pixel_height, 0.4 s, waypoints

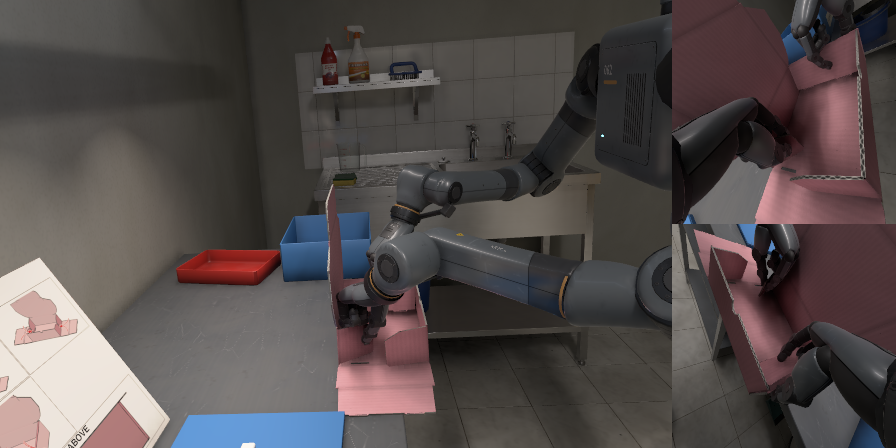R 94 414 1058, 8 99 8, -84 11 -53, 24, tips 15 17 123, 26 70 124, 6 44 69, -13 40 61. L 20 428 868, -9 99 13, 56 16 -81, 0, tips 17 -45 121, 24 -56 125, 6 -45 63, -14 -43 57. Base. Camera 469, -2 25 97, 100 7 0

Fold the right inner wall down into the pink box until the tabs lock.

R395287052503493497479t503522495i499485496m500500497r500501498 L366345022499501497500t504473486i497534480m500500500r500500500
